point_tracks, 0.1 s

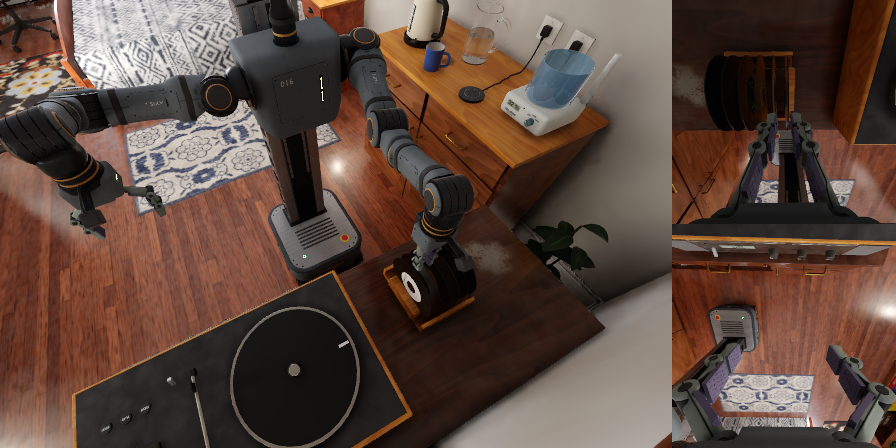R -414 -1 621, 3 54 84, -89 39 -22, 106. L 204 85 704, 5 58 81, -89 40 -23, 18. Camera 890, -3 -54 -84
0: (91.3, 184.5, 0.520)
1: (163.9, 210.7, 0.635)
2: (99.8, 234.8, 0.607)
10: (433.9, 230.6, 0.606)
11: (416.1, 263.1, 0.700)
12: (429.4, 256.1, 0.708)

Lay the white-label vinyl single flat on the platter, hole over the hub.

0: (91.7, 184.2, 0.520)
1: (164.3, 210.5, 0.635)
2: (100.1, 234.7, 0.607)
10: (430.2, 231.2, 0.607)
11: (413.1, 263.0, 0.701)
12: (426.5, 256.1, 0.709)
